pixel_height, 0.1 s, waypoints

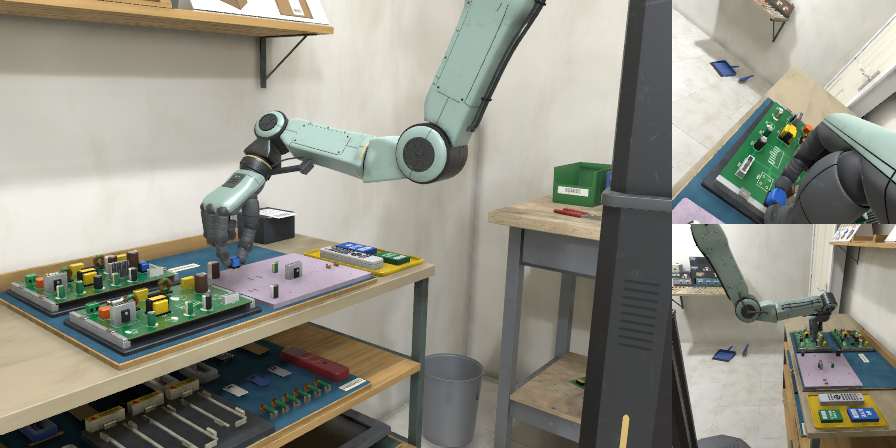R -191 317 1176, -3 100 -3, -66 -4 -75, 7, tips 20 37 148, 22 73 150, 8 52 81, -13 49 72. Base. Camera 418, 0 21 98, 100 -1 0

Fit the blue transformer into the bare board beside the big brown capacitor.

R213260103499502500493t501510497i501490497m500501496r500502496 B500500500
